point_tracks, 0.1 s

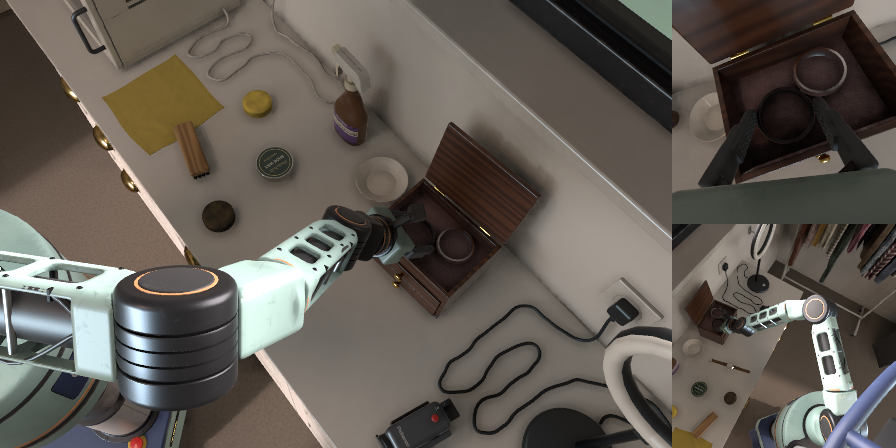R 144 16 1044, 60 -2 80, 52 77 -37, 67. Camera 1066, 1 -43 -90
0: (379.4, 234.2, 0.948)
1: (401.7, 213.1, 1.060)
2: (429.3, 250.8, 1.029)

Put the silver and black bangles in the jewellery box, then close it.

0: (378.6, 236.6, 0.955)
1: (398.8, 212.1, 1.069)
2: (430.4, 255.5, 1.033)
